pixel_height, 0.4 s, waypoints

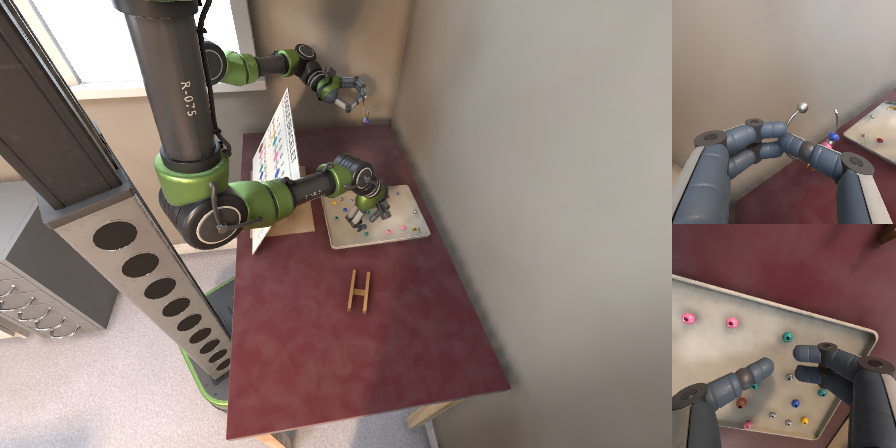R 106 693 578, -2 100 0, -86 -1 -51, 18, tips 0 -18 129, 12 17 130, -12 17 131. L 102 501 935, 97 14 -20, -24 47 -85, 0, tips 0 3 129, 12 -6 132, -12 -6 132. Base. Camera 732, 2 77 64, 100 -2 0

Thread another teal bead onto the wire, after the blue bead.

R365229026500498498501t500500500i500500500m500499500 L363097230499500500500t500497498i500505497m500505497 B500500500
